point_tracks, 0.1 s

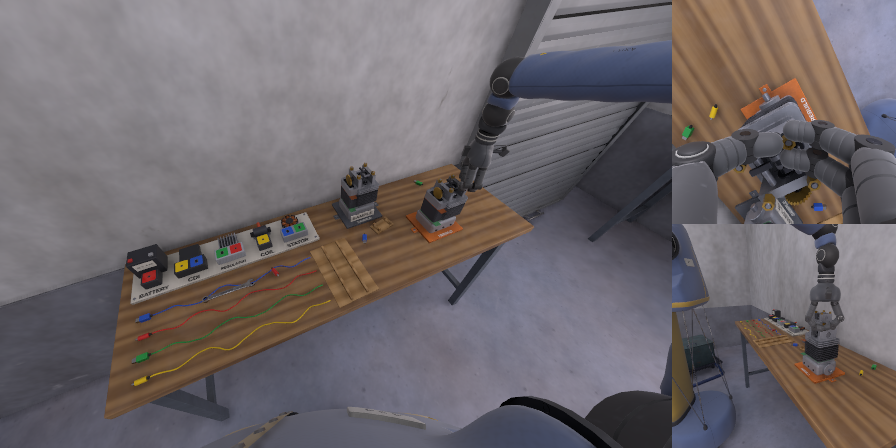R 459 -138 900, 1 67 74, -15 73 -66, 0, tips 0 -12 158, 15 8 159, -15 7 159. Base. Head -4 47. Camera 783, -1 -67 -74
0: (476.4, 155.6, 0.811)
1: (462.3, 182.9, 0.907)
2: (463.3, 186.5, 0.894)
3: (0.000, -0.012, 0.158)
4: (0.015, 0.008, 0.159)
5: (-0.015, 0.007, 0.159)
base: (0.000, 0.000, 0.000)
head: (-0.063, 0.829)

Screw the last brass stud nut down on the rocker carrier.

0: (476.8, 155.6, 0.811)
1: (463.9, 183.3, 0.905)
2: (462.5, 186.3, 0.894)
3: (0.000, -0.009, 0.156)
4: (0.015, 0.006, 0.158)
5: (-0.015, 0.006, 0.158)
head: (-0.060, 0.828)
